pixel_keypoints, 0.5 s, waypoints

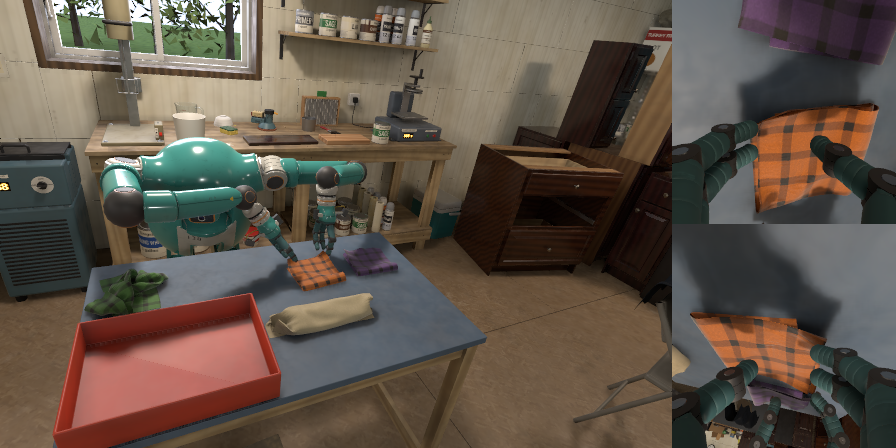R -144 96 1164, 51 73 45, -44 -23 87, 45, tips 0 -31 146, 12 30 147, -12 30 147. L -38 79 1229, -5 97 23, 45 23 -86, 45, tips 0 32 146, 12 -30 147, -12 -30 147. Base. Camera 689, 11 -88 -46

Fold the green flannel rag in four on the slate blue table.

R417469447444519449437511452t500501500i500501500 L490449463492506467485500462t500500500i500500500m500500500 B500500500
